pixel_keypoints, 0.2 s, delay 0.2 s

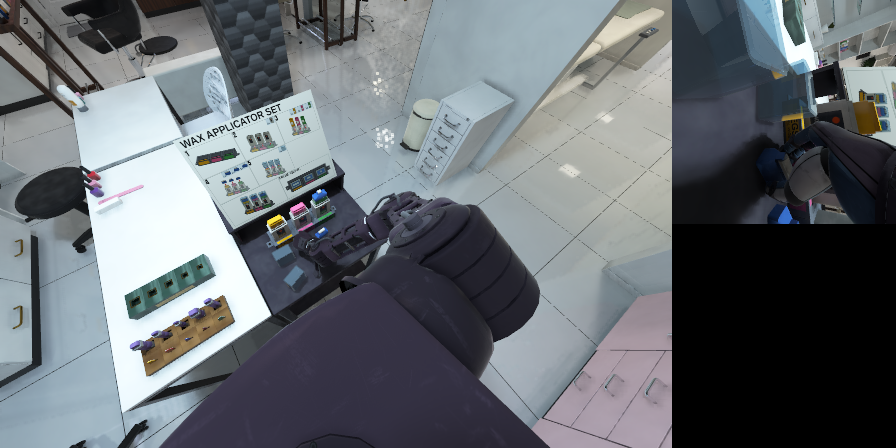R -109 72 838, 14 0 99, -96 -26 14, 22, tips 13 20 105, 20 55 106, 5 54 106, -8 33 55, -18 33 50. Base. Head -44 61. Camera 783, 0 -49 -87

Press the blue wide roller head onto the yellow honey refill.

R460531494473527496467525493t503532487i498485494m499484493r500500498l501500497 B500500500
